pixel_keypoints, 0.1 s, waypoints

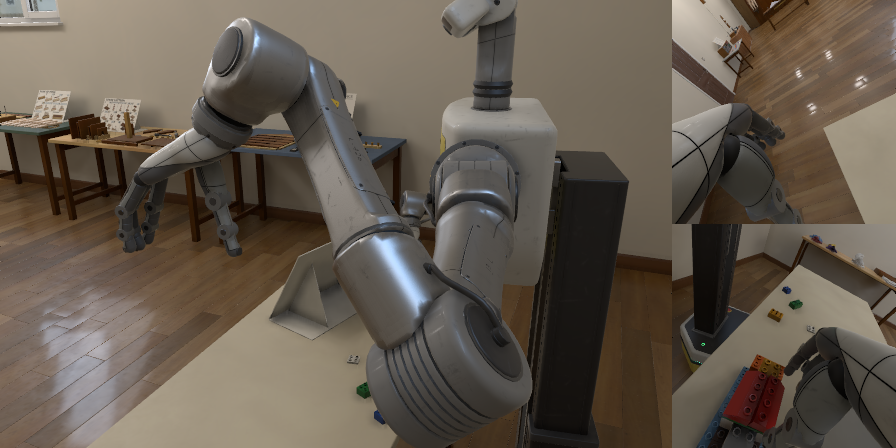R 257 158 1840, 18 95 27, -44 32 -84, 48, tips 11 7 134, 16 94 135, 7 47 80, -11 43 71. L -177 19 681, 2 94 35, 97 7 -23, 104, tips 9 10 133, 25 -112 135, 6 -113 135, -11 -113 131. Base. Camera 917, -2 -94 -34

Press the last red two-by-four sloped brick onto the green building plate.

R576515496582561500575574495t500500500i500500500m500500499r500500500 L341375499400528500307517500 B499500500
